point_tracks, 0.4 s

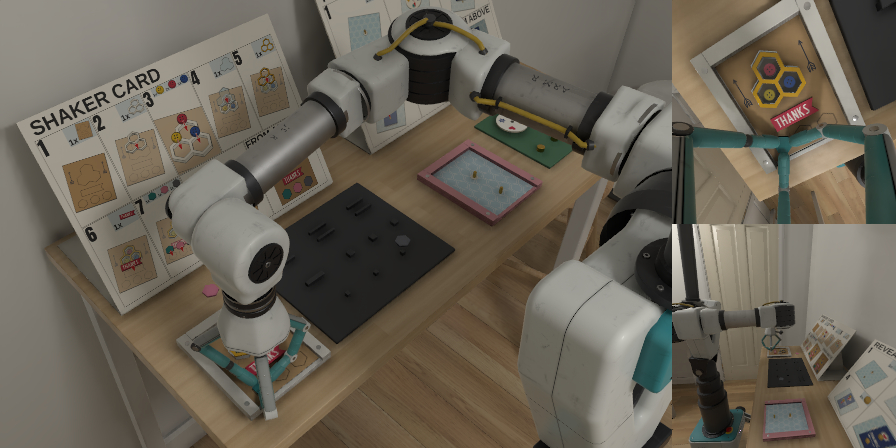R -97 229 933, 0 71 71, 97 18 -18, 15, tips 0 -13 166, 12 7 167, -13 7 167. Camera 808, 0 -71 -71
0: (255.4, 341.2, 0.849)
1: (250.1, 390.9, 0.937)
2: (275.3, 396.9, 0.930)
3: (0.000, -0.013, 0.166)
4: (0.012, 0.007, 0.167)
5: (-0.013, 0.007, 0.167)

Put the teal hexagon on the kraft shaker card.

0: (255.6, 338.3, 0.845)
1: (249.3, 388.3, 0.933)
2: (276.8, 394.7, 0.926)
3: (0.000, -0.016, 0.167)
4: (0.013, 0.008, 0.167)
5: (-0.014, 0.008, 0.167)
